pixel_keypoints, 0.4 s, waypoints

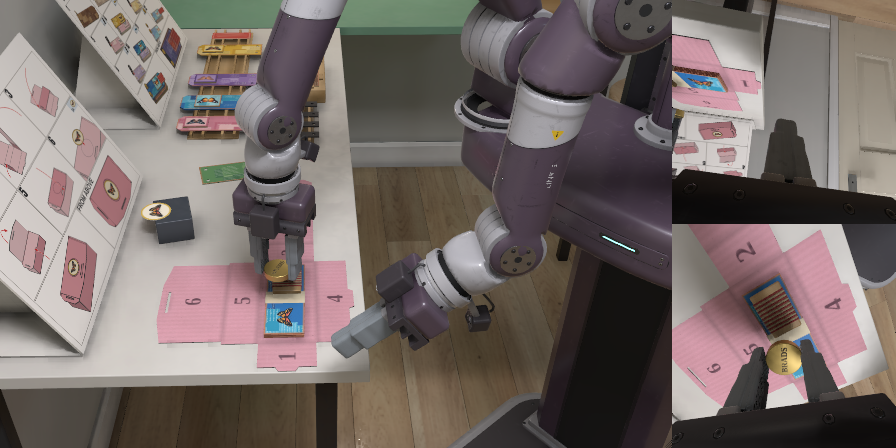R -78 54 1036, 0 80 60, 96 17 -23, 36. L 12 137 894, -77 54 33, 4 56 -83, 0. Base. Camera 726, 1 -81 -59

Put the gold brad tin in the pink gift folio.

R444509504432609502464620503 L593596500 B500500500
